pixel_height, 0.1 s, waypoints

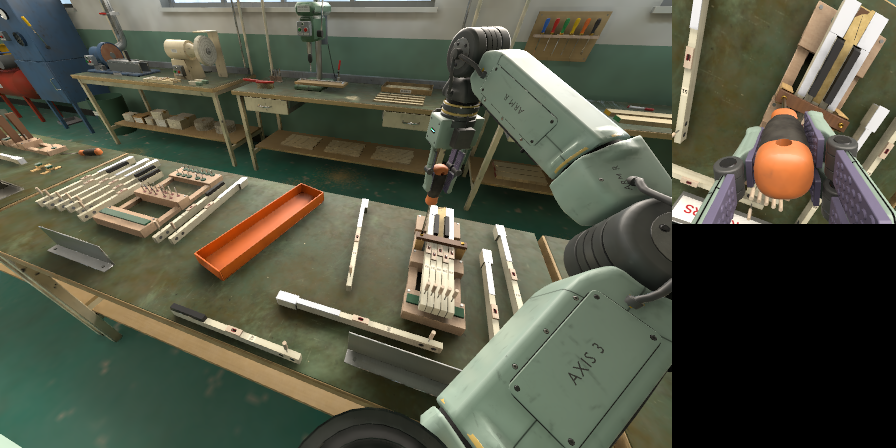R 232 299 491, 0 100 0, 99 0 11, 31. Base. Camera 539, 0 66 76, 100 0 0

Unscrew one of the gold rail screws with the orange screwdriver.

R436182238500385501490 B500501500
